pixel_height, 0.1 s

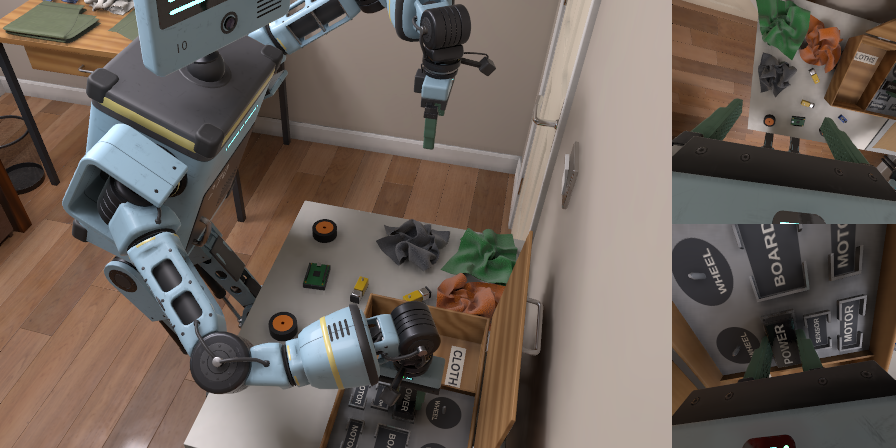R 112 1018 607, 0 100 0, -96 0 28, 33. L 184 710 1032, 0 100 0, -29 0 -96, 110. Base. Camera 1096, -1 69 73, 100 2 0

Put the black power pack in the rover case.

R406398077500500500510 L434125385
